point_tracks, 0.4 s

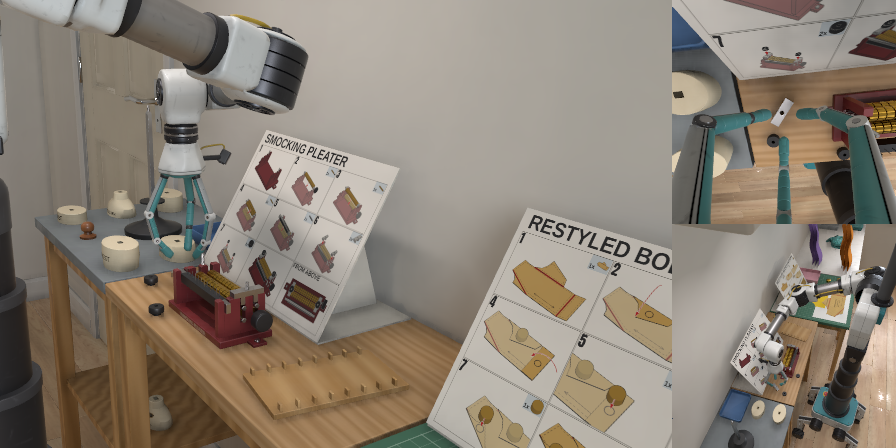R -280 48 1369, -3 96 28, -2 28 -96, 40, tips 0 -27 199, 23 13 200, -23 13 199. Camera 500, 3 -96 -28
0: (181.8, 185.7, 1.336)
1: (187.1, 243.9, 1.398)
2: (180.0, 254.0, 1.340)
3: (0.000, -0.027, 0.199)
4: (0.023, 0.013, 0.200)
5: (-0.023, 0.013, 0.199)

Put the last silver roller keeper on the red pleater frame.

0: (181.7, 196.6, 1.341)
1: (186.4, 255.1, 1.397)
2: (180.6, 263.4, 1.351)
3: (0.000, -0.019, 0.197)
4: (0.013, 0.008, 0.196)
5: (-0.015, 0.008, 0.197)
